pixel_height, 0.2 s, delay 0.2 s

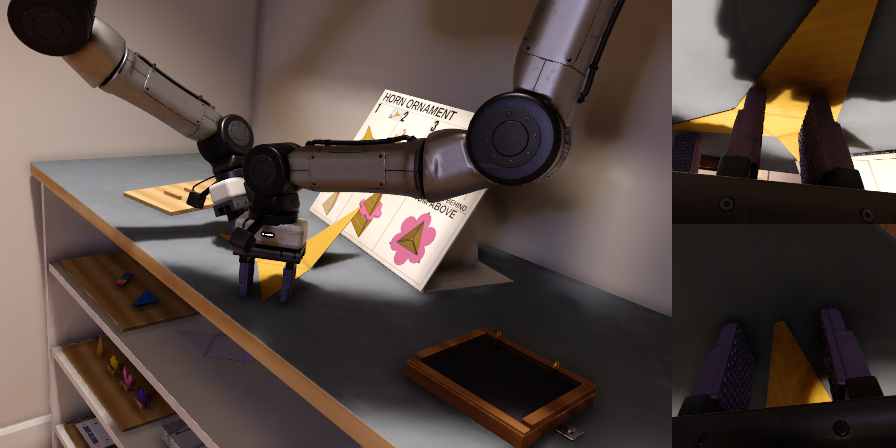R -61 369 817, -1 100 -7, -99 0 11, 48. L -102 358 996, 38 88 -28, 60 0 80, 26. Base. Camera 382, 3 31 95, 99 -11 0

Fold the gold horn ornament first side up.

R268286012500501500494 L255237020501500501500
